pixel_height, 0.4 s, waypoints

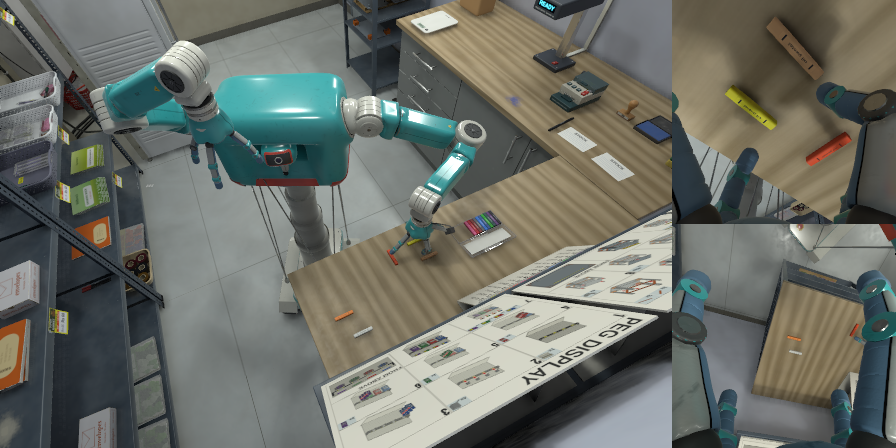R -286 525 542, 0 100 0, 100 0 -7, 126, tips 0 -73 123, 72 0 123, 0 72 123, -72 0 123. L 183 973 571, 1 100 -1, 42 -1 -91, 68, tips 0 41 123, 96 0 108, 0 -41 123, -92 0 112. Base. Camera 1027, -7 83 56, 100 8 0

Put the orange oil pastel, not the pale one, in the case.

R226158501500500500500 L392252041501500501501i500500500m500500500r496500496 B500500500
